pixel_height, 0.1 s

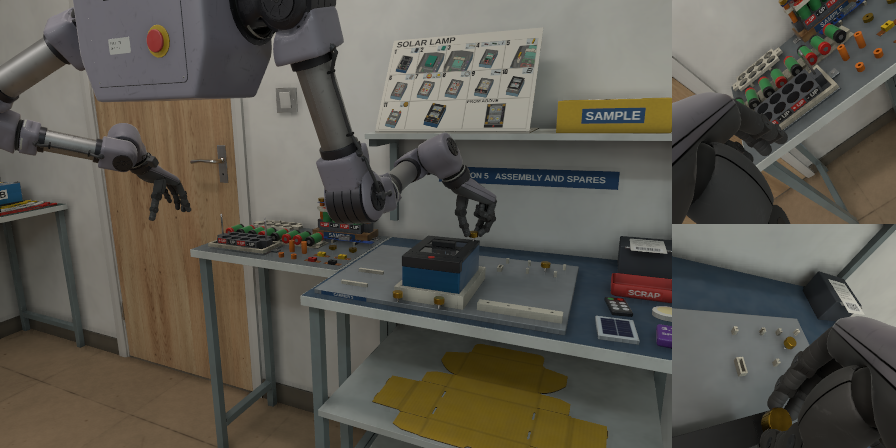R 324 312 1189, -1 100 0, 96 0 29, 15, tips 15 30 124, 22 59 125, 5 60 125, -12 43 56, -28 40 50. L -456 273 1332, 0 100 0, -48 0 -88, 96, tips 15 12 123, 26 -105 124, 5 -106 125, -16 -106 122, -40 -102 103. Base. Camera 451, -1 23 97, 100 3 0

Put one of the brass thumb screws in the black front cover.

R472231134500500500486t502512497i499492497m500495497r500499500l500499500 L169211178t500500500 B500500500
